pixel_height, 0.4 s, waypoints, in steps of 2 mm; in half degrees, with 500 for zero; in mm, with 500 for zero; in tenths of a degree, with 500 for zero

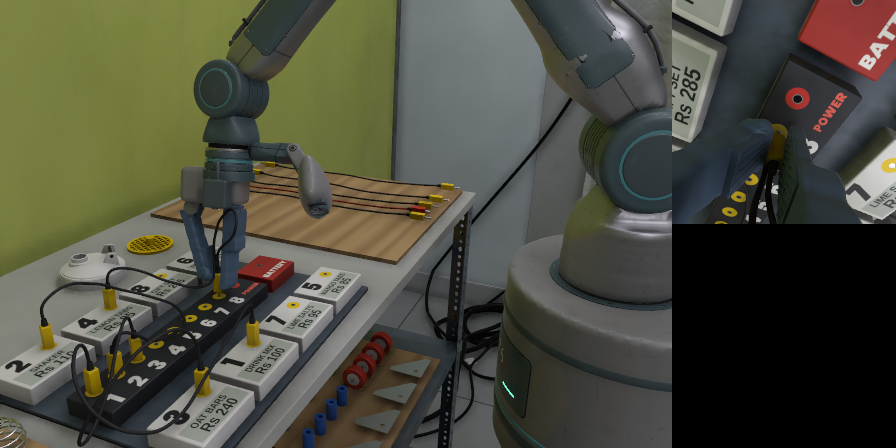R -151 370 751, -7 97 -24, 97 1 -24, 11. Base. Camera 1283, 0 36 93, 100 0 0

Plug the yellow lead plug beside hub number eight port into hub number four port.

R215252478500553489489 B500500500
